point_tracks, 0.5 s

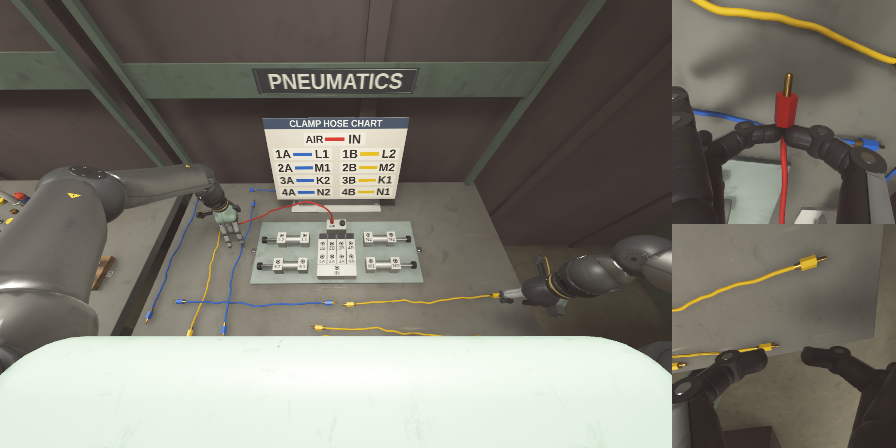R 518 225 646, 0 54 84, 99 11 -7, 27, tips 0 -23 129, 23 102 129, 0 22 130, -23 100 131. L -406 4 914, -2 46 89, -18 -87 45, 0, tips 0 9 128, 23 -88 141, 0 -9 130, -23 -78 145. Base. Head 0 57. Camera 818, 0 -54 -84
0: (548.3, 289.2, 0.545)
1: (506.1, 300.0, 0.648)
2: (523.3, 302.3, 0.644)
3: (0.000, -0.023, 0.129)
4: (0.023, 0.102, 0.129)
5: (0.000, 0.022, 0.130)
6: (-0.023, 0.100, 0.131)
10: (222.9, 208.7, 0.807)
11: (235.5, 221.8, 0.918)
12: (235.4, 226.2, 0.909)
13: (0.000, 0.009, 0.128)
14: (0.023, -0.088, 0.141)
15: (0.000, -0.009, 0.130)
16: (-0.023, -0.078, 0.145)
base: (0.000, 0.000, 0.000)
head: (0.000, 0.999)

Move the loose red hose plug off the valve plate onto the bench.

0: (548.8, 289.7, 0.544)
1: (506.4, 300.4, 0.647)
2: (523.7, 302.7, 0.644)
6: (-0.023, 0.103, 0.128)
10: (228.0, 208.7, 0.845)
11: (239.5, 220.4, 0.957)
12: (239.0, 224.6, 0.949)
13: (0.000, -0.005, 0.119)
15: (0.000, 0.014, 0.114)
16: (-0.023, -0.077, 0.145)
